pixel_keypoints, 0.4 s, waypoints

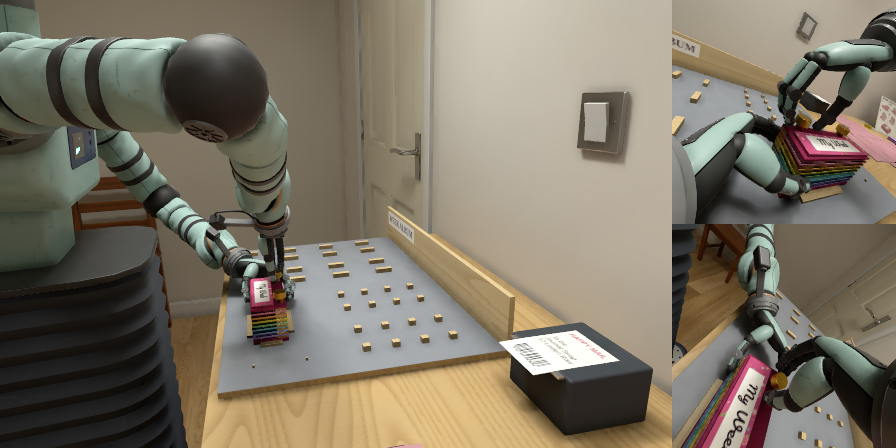R -113 89 827, 5 96 26, 3 -26 97, 30, tips 12 18 104, 20 61 105, 5 60 105. L -128 133 846, 19 57 -80, -98 8 -17, 58, tips 13 -4 104, 18 -74 105, 3 -74 105. Base. Camera 392, -4 -96 -27

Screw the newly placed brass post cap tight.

R434475501446576505434564497t500499500m500500500 L427544500411607501450601500t500499500i500500500m500500500 B500500500
